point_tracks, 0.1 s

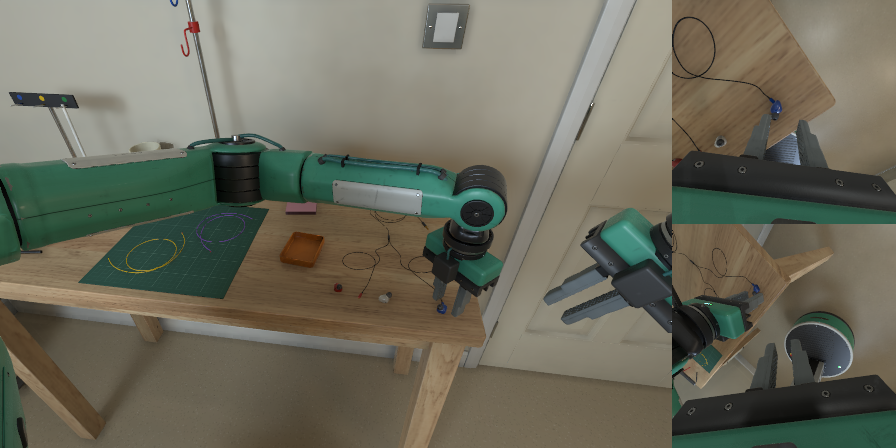R 274 96 422, -39 55 73, 61 76 -24, 18. L 191 131 605, 0 80 60, 55 50 -67, 32. Camera 513, 0 -80 -60
0: (673.5, 254.1, 0.334)
1: (551.5, 290.5, 0.427)
2: (575.5, 315.9, 0.418)
10: (461.9, 245.8, 0.533)
11: (458.6, 309.3, 0.587)
12: (435.3, 289.7, 0.622)

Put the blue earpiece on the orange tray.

0: (673.5, 254.2, 0.334)
1: (551.6, 290.5, 0.427)
2: (575.6, 316.0, 0.418)
10: (460.1, 245.6, 0.538)
11: (457.0, 308.6, 0.592)
12: (434.0, 289.2, 0.627)
